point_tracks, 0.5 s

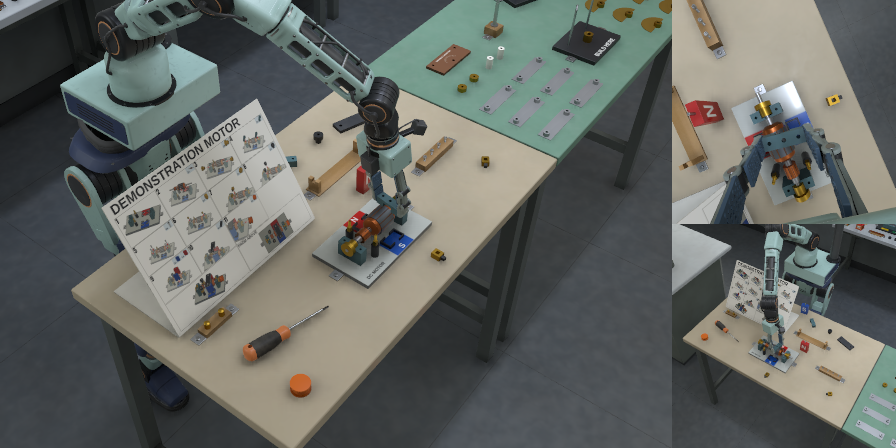R 113 -52 1732, 12 62 78, 68 52 -52, 59. Base. Camera 1301, 0 -71 -71
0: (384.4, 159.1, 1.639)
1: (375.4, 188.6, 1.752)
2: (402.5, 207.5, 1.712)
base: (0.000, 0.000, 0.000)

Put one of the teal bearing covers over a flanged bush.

0: (390.1, 151.9, 1.683)
1: (379.6, 182.3, 1.793)
2: (406.1, 196.0, 1.763)
